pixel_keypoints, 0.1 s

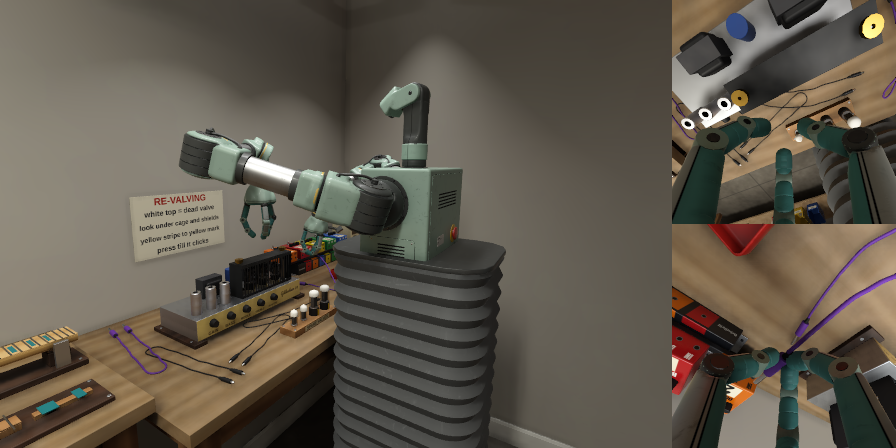R -99 111 1404, -22 94 26, -43 15 -89, 6, tips 0 -14 144, 7 7 143, -3 8 142. L -227 28 1083, -1 99 17, 52 -14 84, 31, tips 0 24 147, 20 -12 146, -20 -12 146. Base. Camera 482, 1 -98 -17

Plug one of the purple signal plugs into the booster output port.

R490487537487528539482530532t500524486i476483479m520481480 L423453500431510504418514497t500500500i500500500m500500500
